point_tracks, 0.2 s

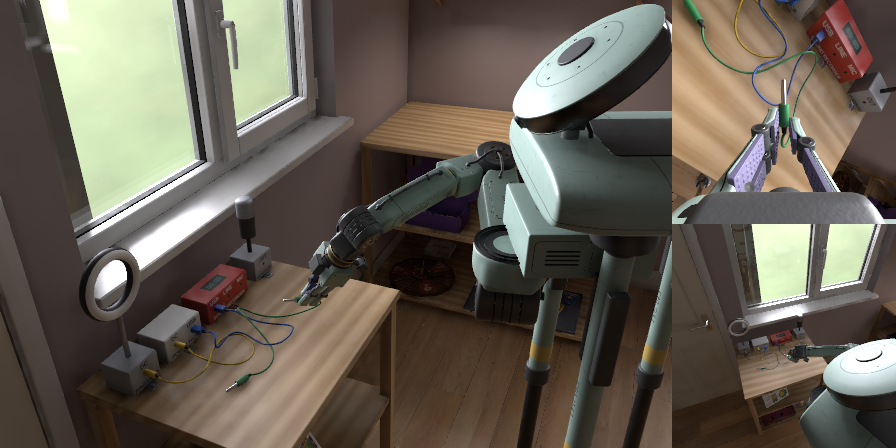R -61 162 1398, -46 62 63, -28 -78 57, 12. Base. Camera 1664, -3 -88 -47
0: (331.9, 263.6, 1.322)
1: (309.7, 300.5, 1.389)
2: (306.1, 288.5, 1.407)
base: (0.000, 0.000, 0.000)

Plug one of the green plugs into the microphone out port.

0: (332.3, 249.9, 1.375)
1: (312.6, 284.2, 1.448)
2: (312.5, 277.5, 1.461)
